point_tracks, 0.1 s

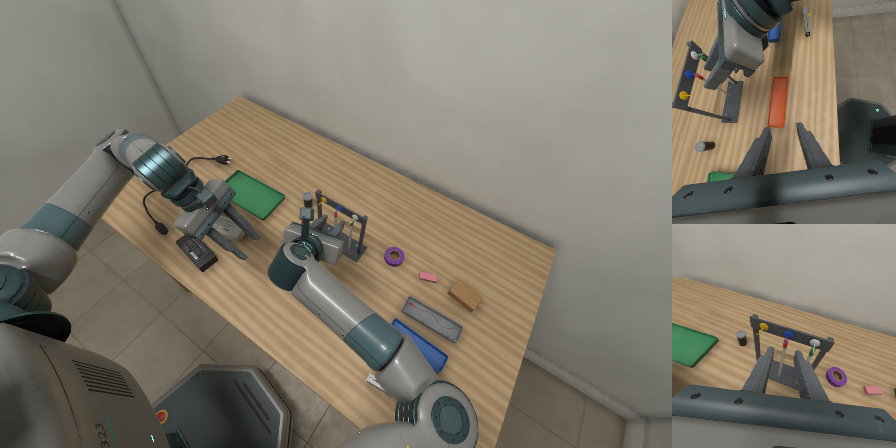R -9 -3 789, 28 -32 91, 93 32 -18, 37. L -215 52 729, 41 60 69, -41 80 -45, 46. Camera 827, 2 -56 -83
0: (316.0, 238.5, 0.681)
1: (321.4, 218.6, 0.794)
2: (341.7, 225.4, 0.784)
10: (212.1, 213.6, 0.646)
11: (238.8, 255.8, 0.714)
12: (253.5, 233.2, 0.744)

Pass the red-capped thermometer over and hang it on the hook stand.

0: (308.1, 247.8, 0.637)
1: (314.0, 225.0, 0.751)
2: (337.6, 233.1, 0.740)
10: (212.0, 213.5, 0.646)
11: (238.8, 255.7, 0.713)
12: (253.5, 233.1, 0.743)
